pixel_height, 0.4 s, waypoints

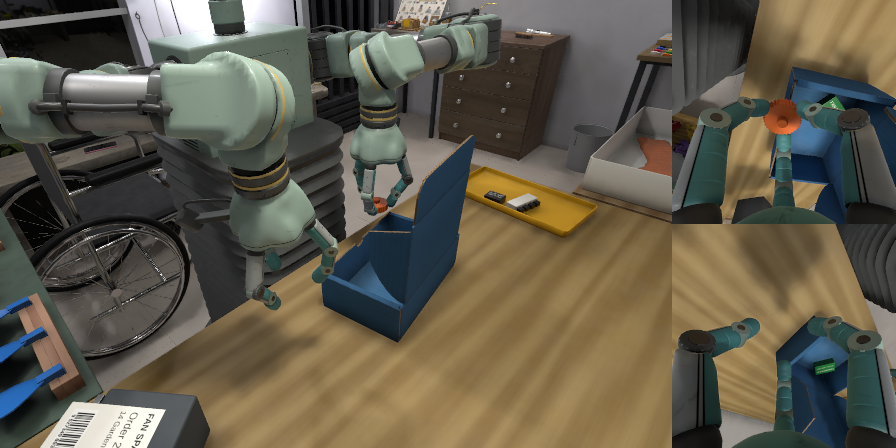R -78 340 388, 5 99 13, 42 -14 90, 58, tips 0 -37 146, 32 18 147, -32 19 146. L 59 375 630, 0 100 1, 99 0 11, 33, tips 0 23 146, 22 -12 146, -22 -13 146. Base. Camera 485, -3 56 83, 100 5 0

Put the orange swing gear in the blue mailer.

R287277145500500500501t500500500i500500500m500500500 L389245097499491500485t500490496i486507494m513506494 B500500500
